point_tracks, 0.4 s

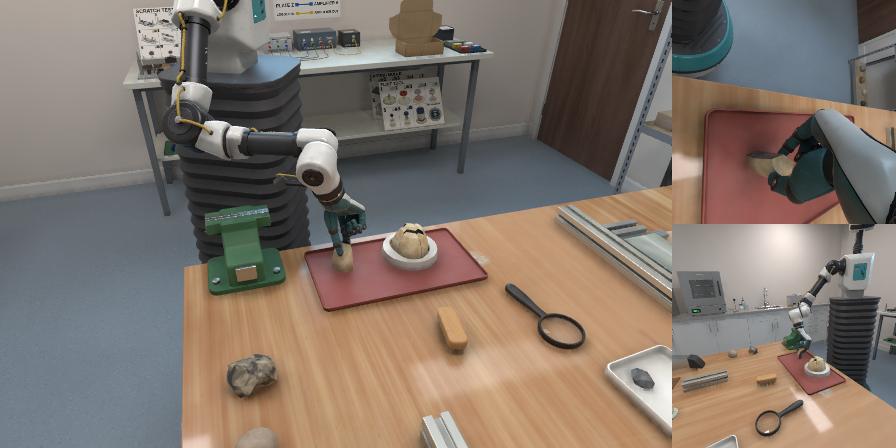R 17 53 1044, 13 98 18, 41 -22 89, 11, tips 15 27 125, 15 63 127, 6 44 74, -10 40 66, -22 39 59. Base. Camera 660, -2 -84 -54
0: (335.4, 194.3, 1.023)
1: (339.8, 248.1, 1.031)
2: (345.2, 244.5, 1.058)
3: (0.015, 0.027, 0.125)
4: (0.015, 0.063, 0.127)
5: (0.006, 0.044, 0.074)
6: (-0.010, 0.040, 0.066)
7: (-0.022, 0.039, 0.059)
base: (0.000, 0.000, 0.000)

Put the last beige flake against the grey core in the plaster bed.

0: (335.6, 193.2, 1.021)
1: (340.8, 246.5, 1.033)
2: (344.3, 244.2, 1.051)
3: (0.016, 0.043, 0.120)
4: (0.017, 0.048, 0.121)
5: (0.006, 0.044, 0.070)
6: (-0.010, 0.040, 0.061)
7: (-0.020, 0.040, 0.056)
